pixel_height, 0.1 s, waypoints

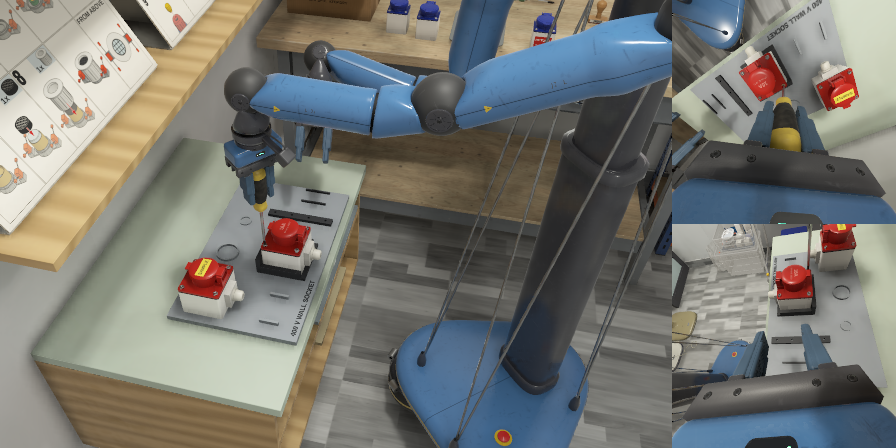R -59 861 1105, -8 64 -76, -99 0 11, 47. L -153 796 912, 0 100 0, -82 0 -58, 30. Base. Camera 1025, -1 69 72, 100 1 0

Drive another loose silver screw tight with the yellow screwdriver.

R311156163500499500500 L257193226500555500470 B500500500
